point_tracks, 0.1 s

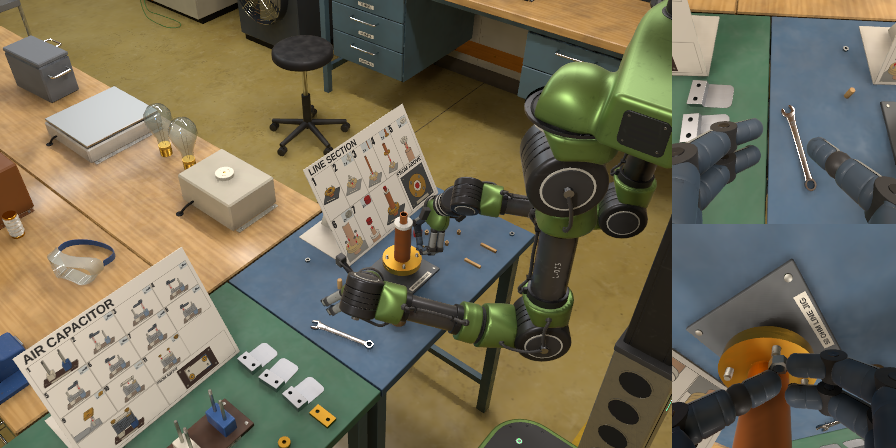R 222 65 1774, -29 78 55, 37 62 -69, 2, tips 0 -11 129, 12 10 131, -12 7 130. L 8 163 1503, -41 27 87, 73 -47 49, 34, tips 0 27 145, 12 -25 147, -12 -25 146. Base. Camera 2200, -4 -75 -66
0: (436.2, 211.7, 1.708)
1: (417.3, 245.0, 1.782)
2: (421.1, 250.4, 1.766)
3: (0.000, -0.011, 0.129)
4: (0.012, 0.010, 0.131)
5: (-0.012, 0.007, 0.130)
10: (362.7, 285.8, 1.399)
11: (347.4, 289.9, 1.517)
12: (329.8, 302.7, 1.490)
13: (0.000, 0.027, 0.145)
14: (0.012, -0.025, 0.147)
15: (-0.012, -0.025, 0.146)
base: (0.000, 0.000, 0.000)

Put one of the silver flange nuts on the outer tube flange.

0: (432.1, 214.3, 1.712)
1: (413.5, 247.5, 1.786)
2: (416.9, 252.5, 1.772)
3: (0.000, -0.009, 0.128)
4: (0.012, 0.008, 0.129)
10: (362.7, 285.9, 1.399)
11: (347.5, 289.9, 1.517)
12: (329.7, 302.8, 1.489)
14: (0.012, -0.025, 0.146)
15: (-0.012, -0.025, 0.147)
